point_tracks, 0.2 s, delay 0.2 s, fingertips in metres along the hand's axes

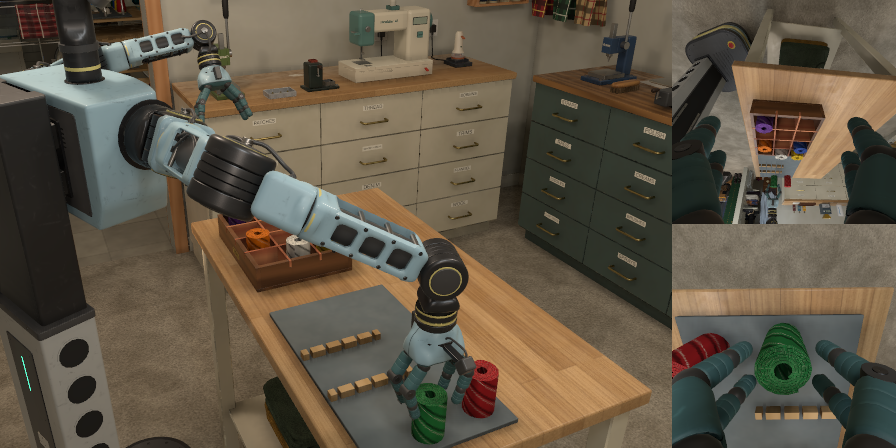R 142 260 990, 0 90 44, -91 19 -37, 57, tips 18 -36 131, 19 37 132, -19 36 131, -19 -36 131. L -297 -281 1726, 25 97 1, 86 -22 45, 112, tips 19 66 131, 19 -66 131, -19 -66 131, -19 66 131. Base. Camera 748, 0 -90 -44
0: (433.7, 328.9, 0.938)
1: (450.1, 387.4, 1.005)
2: (406.7, 401.9, 0.976)
3 thumb: (0.018, -0.036, 0.131)
4 index: (0.019, 0.037, 0.132)
5 middle: (-0.019, 0.036, 0.131)
6 ring: (-0.019, -0.036, 0.131)
10: (211.1, 72.1, 1.725)
11: (245.5, 112.6, 1.755)
12: (198.4, 120.2, 1.696)
13 thumb: (0.019, 0.066, 0.131)
14 index: (0.019, -0.066, 0.131)
15 middle: (-0.019, -0.066, 0.131)
16 ring: (-0.019, 0.066, 0.131)
base: (0.000, 0.000, 0.000)

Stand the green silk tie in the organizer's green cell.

0: (433.3, 330.7, 0.939)
1: (448.4, 389.6, 1.005)
2: (408.5, 403.1, 0.979)
3 thumb: (0.018, -0.031, 0.131)
4 index: (0.019, 0.032, 0.132)
5 middle: (-0.019, 0.031, 0.131)
6 ring: (-0.019, -0.031, 0.131)
10: (211.0, 72.1, 1.725)
11: (245.4, 112.7, 1.755)
12: (198.3, 120.2, 1.696)
